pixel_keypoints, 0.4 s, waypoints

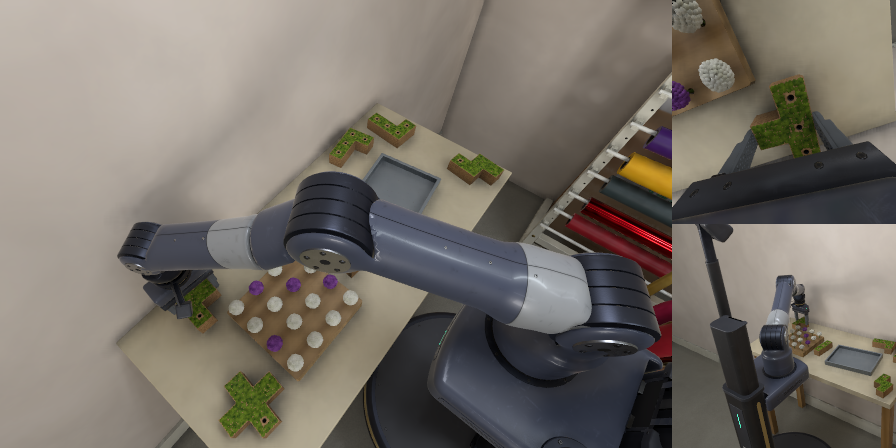R -297 155 754, 0 52 86, -69 62 -37, 78. Base. Camera 770, -1 -52 -86

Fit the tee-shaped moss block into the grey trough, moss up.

R349538430386554442355604438 B500499500
